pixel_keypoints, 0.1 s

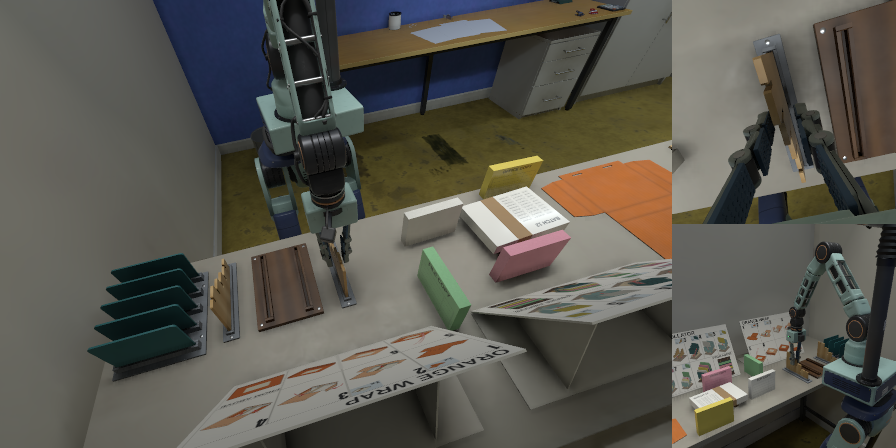R 1 72 688, 9 68 73, -96 25 -12, 26. Base. Camera 638, -8 -68 -73

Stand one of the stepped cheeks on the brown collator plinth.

R495492500504544498495547502 B500500500
